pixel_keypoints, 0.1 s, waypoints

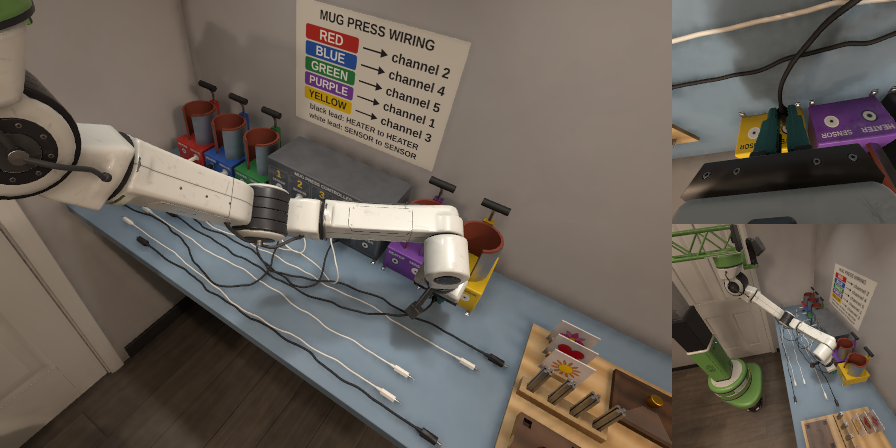R 229 160 859, 16 42 89, -83 -43 35, 14. Base. Camera 736, 8 -72 -69

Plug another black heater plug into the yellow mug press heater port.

R605574510605601511597594506 B500501500
